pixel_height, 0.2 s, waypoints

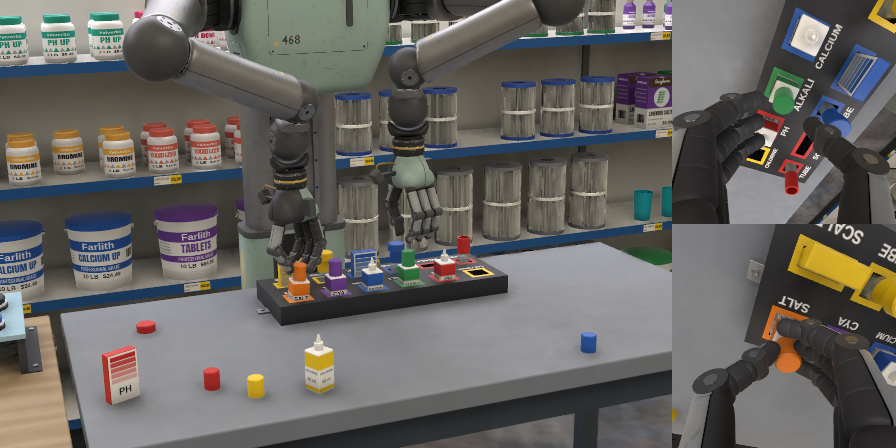R -89 510 1670, 1 100 0, 72 -1 70, 11, tips 0 -12 142, 23 3 142, 0 16 146, -23 15 146. L 126 470 1744, 0 100 -1, -61 1 79, 36, tips 0 27 145, 23 -26 146, 0 -26 147, -23 -25 146. Base. Camera 608, -1 25 97, 100 3 0

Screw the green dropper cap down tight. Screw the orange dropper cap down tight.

R294265097500595500489t500516492i500498500m500484494r500480493 L408230138500500500501t500500500i500500500m500500500r500501500 B500500500
